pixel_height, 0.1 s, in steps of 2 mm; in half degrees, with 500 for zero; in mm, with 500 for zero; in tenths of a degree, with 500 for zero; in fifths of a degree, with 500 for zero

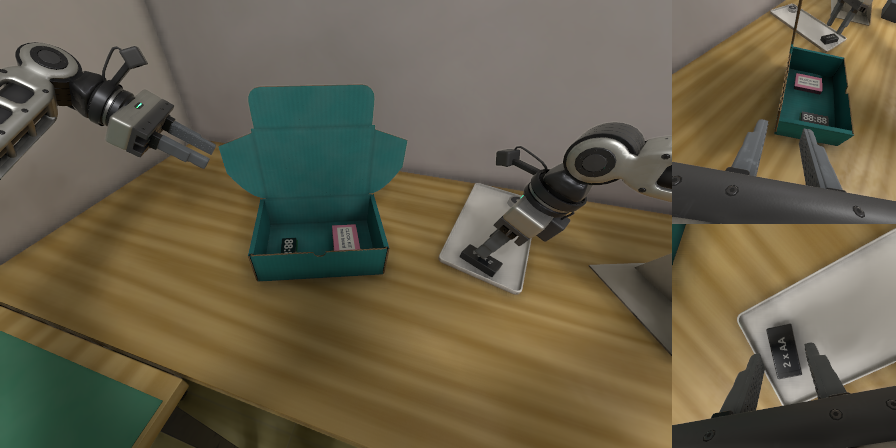R 283 359 335, -18 96 19, 75 0 66, 46. L -234 233 434, 78 62 8, 7 4 -100, 36. Base. Head -4 43. Camera 1240, 0 68 73, 100 0 0

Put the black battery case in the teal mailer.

R485253425500500499500
